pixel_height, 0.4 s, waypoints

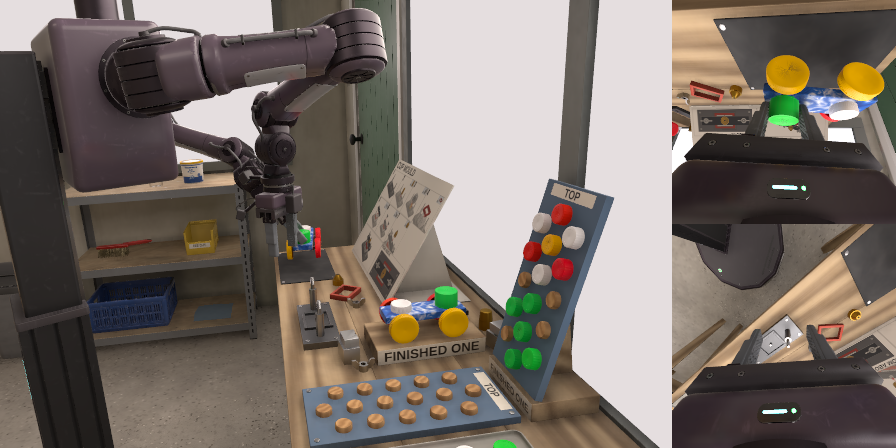R -129 322 1035, 0 100 0, 45 0 89, 64. L -109 375 1286, 58 81 4, -2 -4 100, 41. Base. Camera 474, -1 26 97, 100 5 0

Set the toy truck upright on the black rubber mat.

R282245152500500500500 L302247067496490500490 B500500500
